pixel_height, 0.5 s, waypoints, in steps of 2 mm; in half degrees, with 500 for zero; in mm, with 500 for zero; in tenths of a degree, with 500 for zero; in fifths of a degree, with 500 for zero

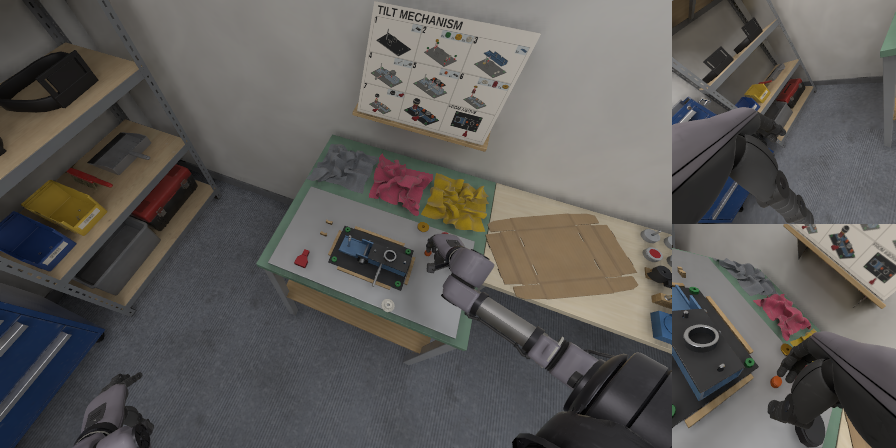R 296 821 356, -3 100 2, 3 -1 100, 34, tips 15 22 124, 23 71 125, 5 71 125, -11 40 66, -27 37 59. L -447 779 -23, 0 100 0, 58 0 -81, 96, tips 15 12 123, 26 -105 124, 5 -106 125, -16 -106 122, -40 -102 103. Base. Head -36 60. Camera 1668, 0 87 50, 100 0 0

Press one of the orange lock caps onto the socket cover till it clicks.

R432248414504440498501t500500500i500500500m500500500r500500500l500500500 B500500500 E500500
